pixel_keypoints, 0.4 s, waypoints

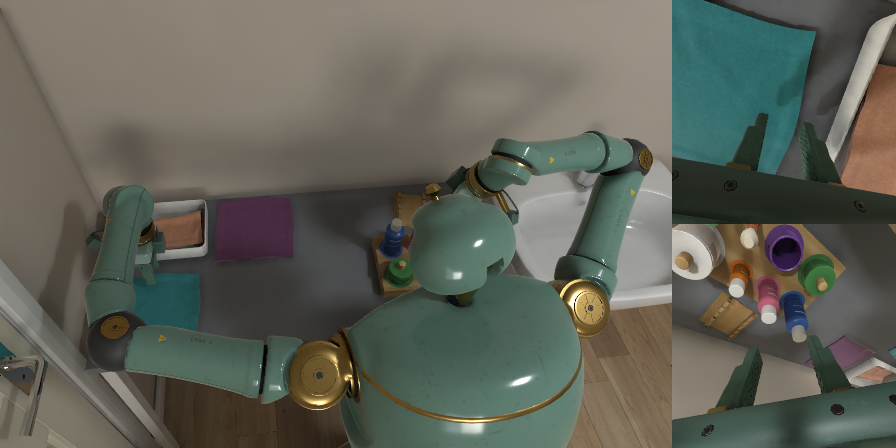R 220 -31 1025, -39 36 85, -56 63 -53, 48. L -412 107 1105, -5 68 73, -13 -73 67, 34. Base. Camera 996, 6 -61 -79

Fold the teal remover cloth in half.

R641439500 L307523519321561517318590518 B500500500
